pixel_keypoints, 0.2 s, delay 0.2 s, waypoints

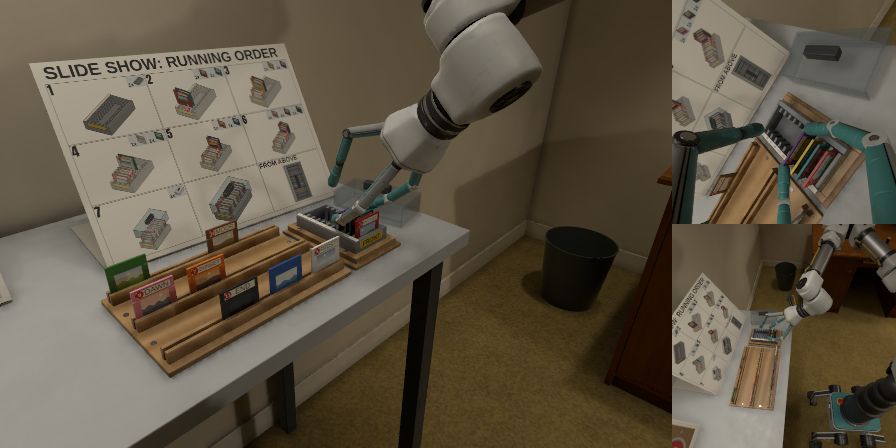R 16 -35 692, -50 43 76, 51 85 -14, 56, tips 0 -34 199, 30 17 200, -30 17 200. Base. Camera 350, 0 -89 -45

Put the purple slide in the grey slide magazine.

R556404501495434502523500501t500496500i500502499m499502499 B500500500
